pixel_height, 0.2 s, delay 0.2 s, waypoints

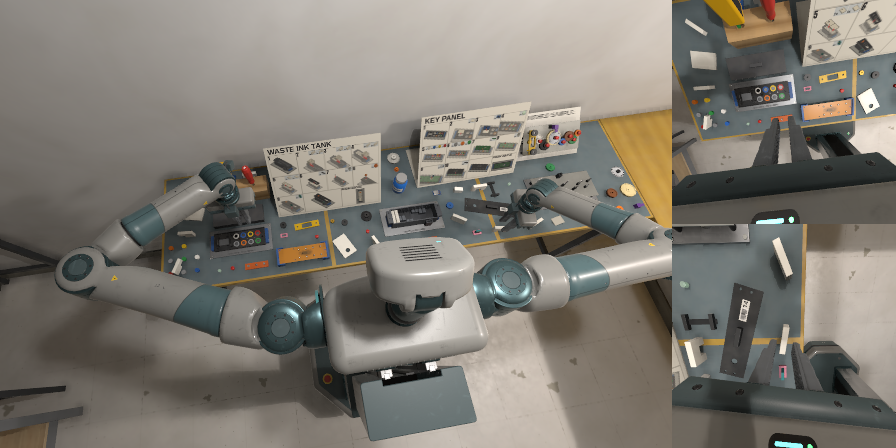R 632 1200 489, 0 100 0, -1 0 -100, 28. L -303 1004 427, 0 100 0, 99 0 16, 16. Base. Camera 1265, -1 92 38, 100 1 0

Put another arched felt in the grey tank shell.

R501226042500500500500 L243219262500500500500 B500500500
